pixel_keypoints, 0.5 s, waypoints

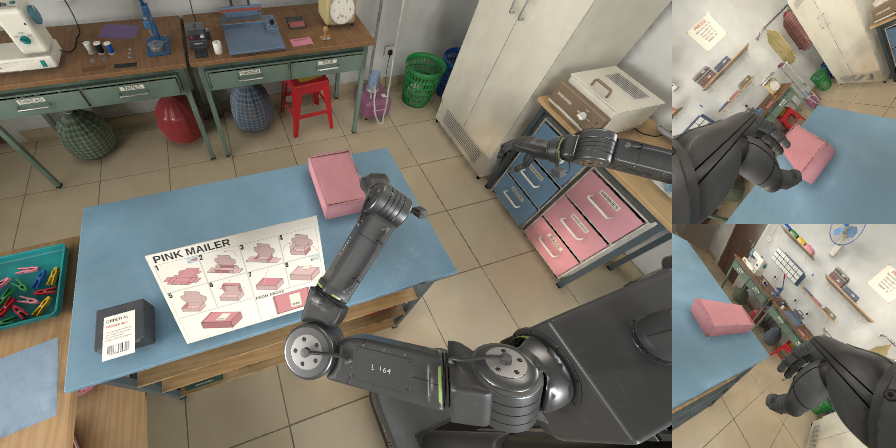R 477 -169 882, -19 38 90, -62 -76 19, 31, tips 13 18 104, 18 61 105, 4 61 105, -11 62 102, -24 63 92. L 101 -64 789, -5 35 94, -1 94 -35, 30, tips 12 -18 105, 18 -61 105, 3 -61 106, -11 -62 103, -23 -63 92. Base. Camera 1777, 6 -54 -84

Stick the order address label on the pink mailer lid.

R701368500676420499661397501t500500500i500500500m500500500r500500500l500500500 L548425500538474500538447500t500501500l500500500 B508628500
